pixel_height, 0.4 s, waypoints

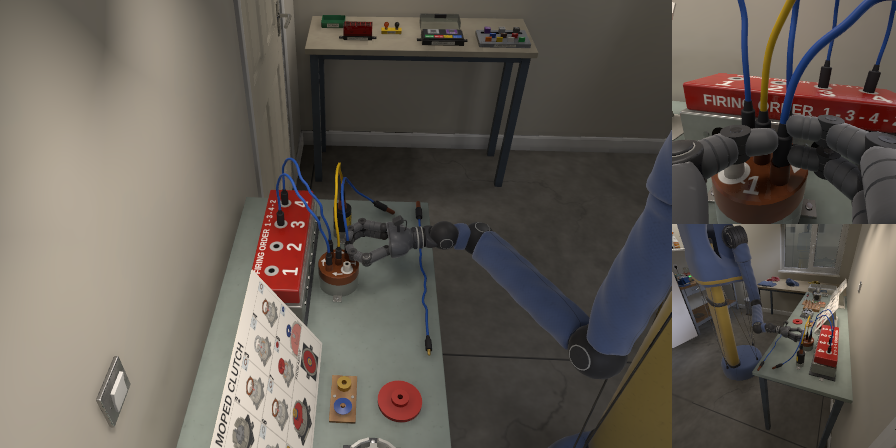R 17 1071 1123, -100 9 -3, -3 -2 100, 6, tips 0 -16 159, 15 11 161, -15 14 162. Base. Camera 1193, -1 66 75, 100 1 0

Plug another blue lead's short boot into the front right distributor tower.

R359240131501502498528t500488499i500516499m500513498 B500500500
